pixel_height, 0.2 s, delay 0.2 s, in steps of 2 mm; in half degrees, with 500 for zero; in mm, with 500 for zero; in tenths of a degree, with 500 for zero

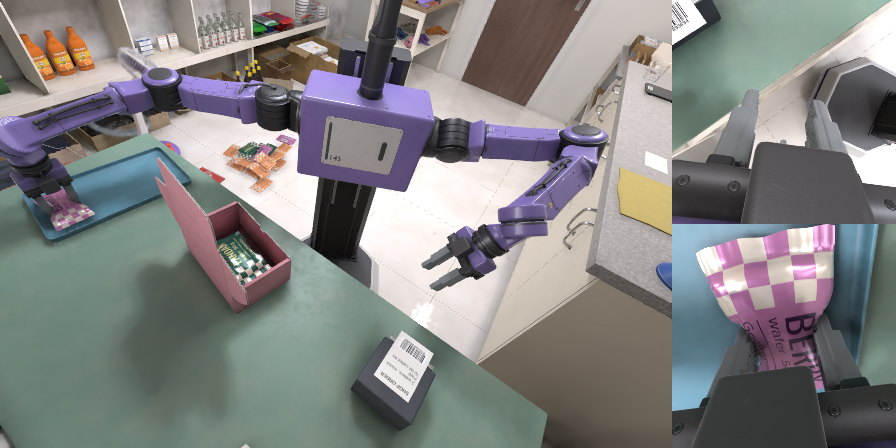R -635 686 588, 0 100 0, -65 0 -76, 51. L 296 568 379, -54 84 -8, -16 0 99, 44. Base. Camera 1502, 10 74 66, 99 -14 0

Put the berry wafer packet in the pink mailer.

R058194425500500500499 L432274467 B500500500
